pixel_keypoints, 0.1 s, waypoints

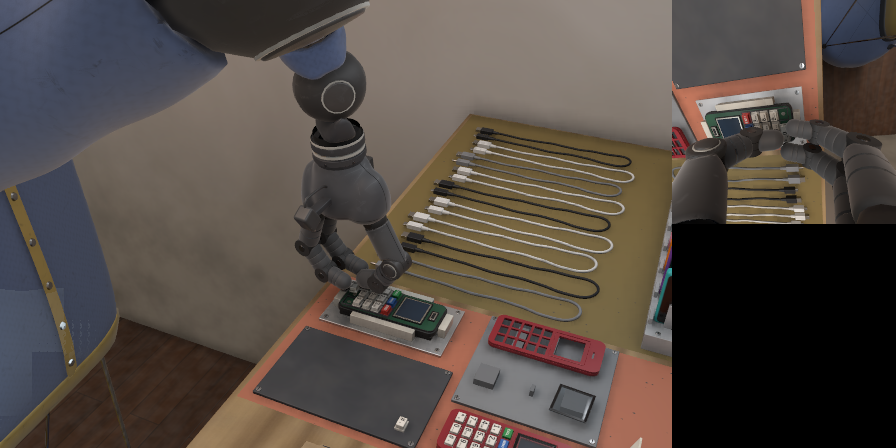R 28 71 936, 13 82 55, -79 -25 56, 0, tips 0 -12 159, 15 11 161, -15 7 159. Camera 573, 1 -86 -52

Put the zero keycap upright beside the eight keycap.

R510469502529594500513586503t500502499i500496498m500500500
